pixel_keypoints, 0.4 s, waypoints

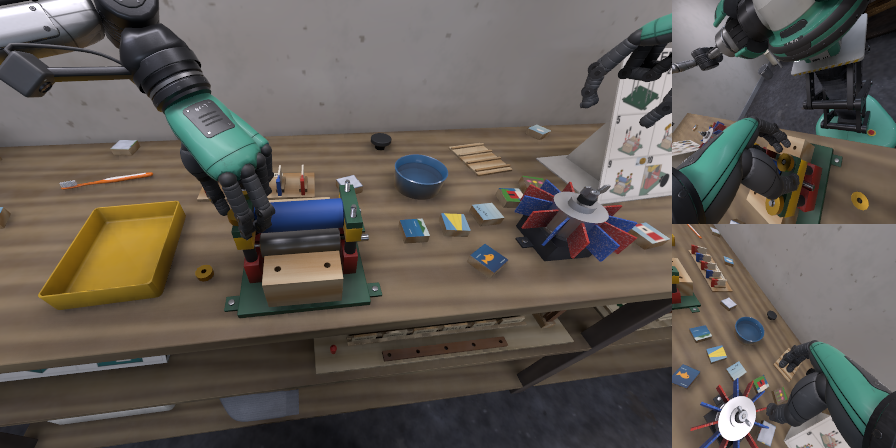R 397 -164 385, -2 70 71, -53 -62 59, 57, tips 15 11 125, 24 82 126, 6 83 126, -10 40 66, -21 40 59. L -126 -10 351, -1 70 72, -79 -44 42, 41, tips 15 -19 124, 24 -74 126, 6 -75 125, -10 -40 65, -21 -39 59. Base. Head -7 36. Camera 395, 2 -70 -71

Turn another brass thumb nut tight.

R860159500816341497750308503t500499500m500500500r500500500l500500500 L401349490406469493440503488t500500500i500499500m500500500r500500501l500500501 B500500500 E499500
